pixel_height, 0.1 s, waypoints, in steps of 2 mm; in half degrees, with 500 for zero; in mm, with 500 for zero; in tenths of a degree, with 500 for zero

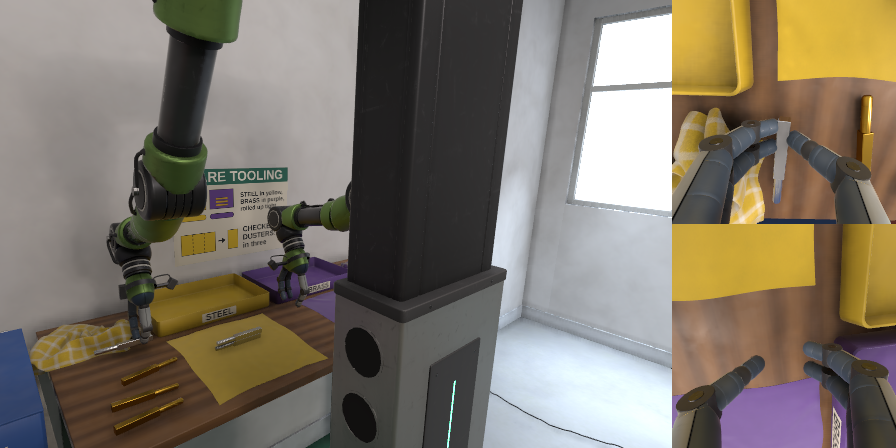R -110 457 1096, -6 100 5, -66 -8 75, 39, tips 0 -29 145, 12 28 147, -12 28 147. L -436 466 861, 0 100 0, 62 0 -78, 7, tips 0 11 144, 12 -13 146, -12 -13 146. Base. Camera 1344, 1 21 98, 100 -4 0

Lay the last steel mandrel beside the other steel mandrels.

R292297444500500500499t500500501i500500500m500500500 L144334440500500500493t500477487i500520491m500518492 B499500500
